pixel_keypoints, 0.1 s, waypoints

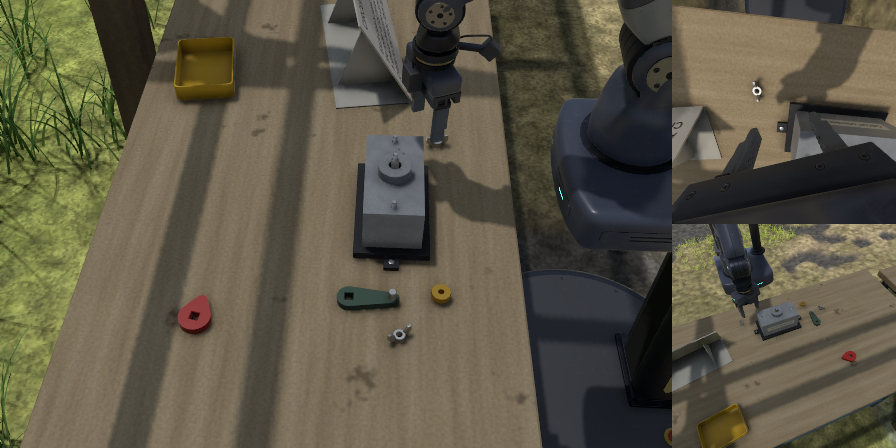R 149 -171 1284, 1 65 76, 33 71 -62, 68. Base. Camera 958, -1 -66 -75

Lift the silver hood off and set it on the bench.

R583259457571324462584380458 B500500500
